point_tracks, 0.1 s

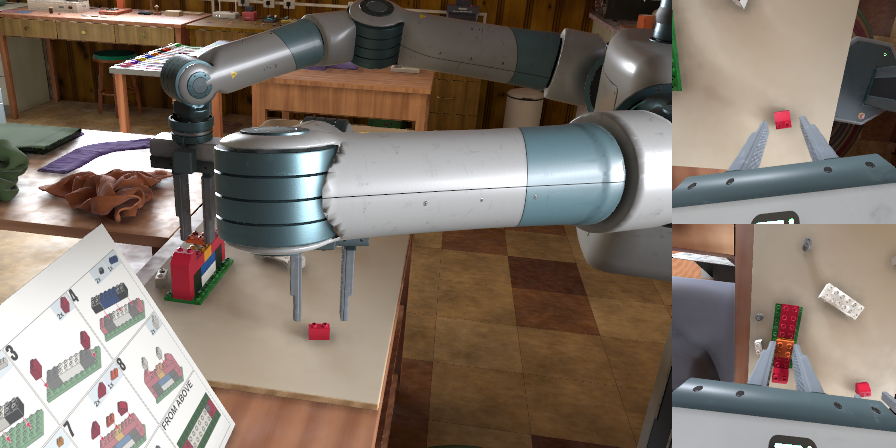R -233 16 1125, -3 91 41, 98 11 -17, 31. L -23 129 999, -3 91 41, 100 0 7, 58. Base. Camera 580, 3 -91 -41
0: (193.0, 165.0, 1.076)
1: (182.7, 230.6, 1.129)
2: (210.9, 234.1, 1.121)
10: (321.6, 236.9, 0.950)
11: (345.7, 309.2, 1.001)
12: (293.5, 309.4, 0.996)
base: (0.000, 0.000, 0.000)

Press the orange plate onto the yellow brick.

0: (193.6, 169.4, 1.078)
1: (186.0, 235.0, 1.131)
2: (208.7, 237.8, 1.124)
10: (321.5, 236.9, 0.950)
11: (345.6, 309.3, 1.001)
12: (293.5, 309.5, 0.996)
